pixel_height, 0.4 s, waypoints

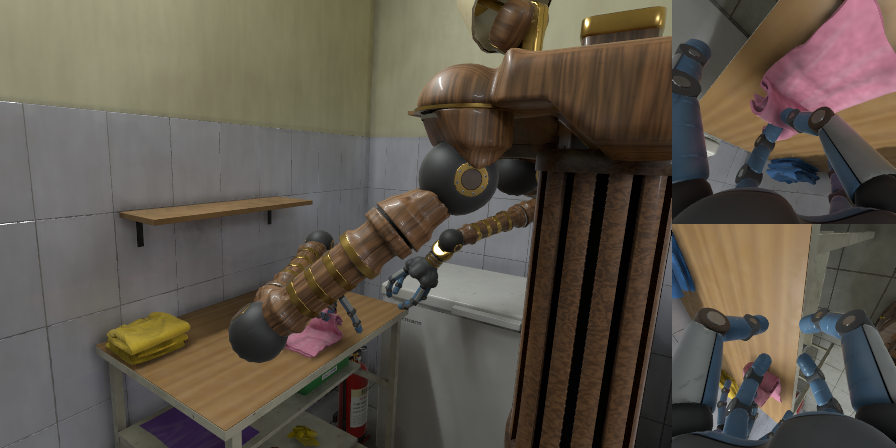R 243 505 1360, -55 81 21, 11 32 -94, 60, tips 0 -40 179, 39 0 179, 0 40 179, -39 0 179. L -14 506 1192, 9 91 40, -53 38 -76, 4, tips 0 8 178, 115 0 177, 0 -16 180, -115 0 177. Base. Camera 592, 0 17 98, 100 -3 0

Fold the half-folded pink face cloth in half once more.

R398297087499500500499t500500500i499500500m500500500r500500500 L323317081512498497496t500492496i500500500m500515492r499500500 B500500500
